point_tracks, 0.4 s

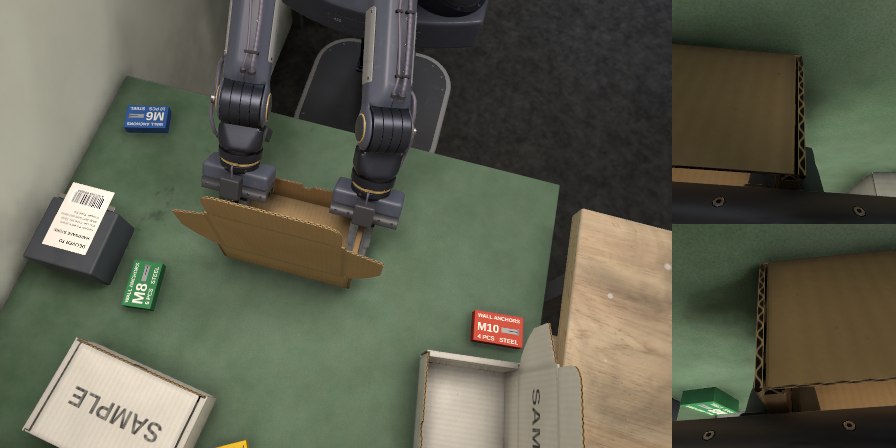R -175 1 858, -16 82 55, 96 25 -9, 9. L 35 45 842, -16 82 54, 96 25 -9, 9. Base. Camera 1629, 1 -35 -93
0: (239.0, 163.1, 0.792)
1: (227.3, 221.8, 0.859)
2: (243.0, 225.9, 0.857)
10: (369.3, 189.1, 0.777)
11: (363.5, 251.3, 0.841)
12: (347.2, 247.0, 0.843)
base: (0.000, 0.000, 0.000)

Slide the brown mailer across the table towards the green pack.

0: (237.7, 167.5, 0.793)
1: (221.4, 224.5, 0.860)
2: (245.5, 231.2, 0.856)
10: (368.4, 193.0, 0.778)
11: (366.1, 255.9, 0.841)
12: (341.9, 249.1, 0.845)
